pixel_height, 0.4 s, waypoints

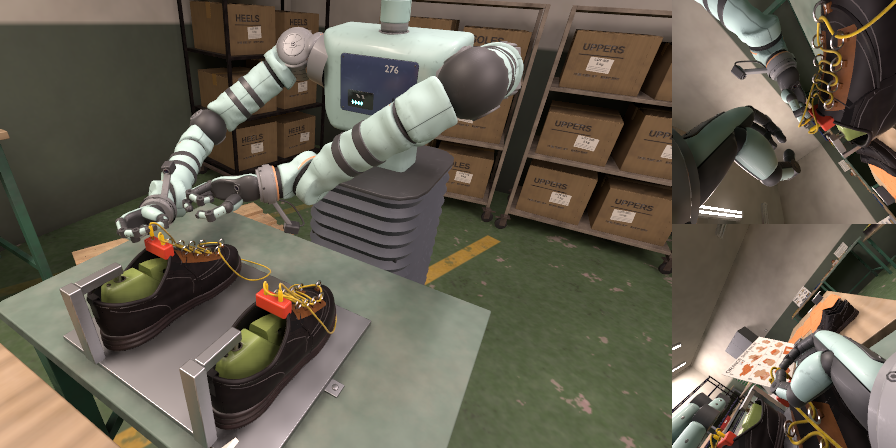R -271 326 507, 70 -17 -69, -70 2 -71, 0, tips 15 32 90, 16 44 92, 5 37 53. L -209 293 514, -58 16 -80, 81 5 -58, 6, tips 15 -26 91, 15 -53 91, 6 -36 62. Base. Camera 491, 3 50 86, 100 -6 0

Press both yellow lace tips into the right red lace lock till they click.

R151234159500500500500t504523484i505479482m500500501 L189212198500500499501t500500501i500500501m500500500 B500500500
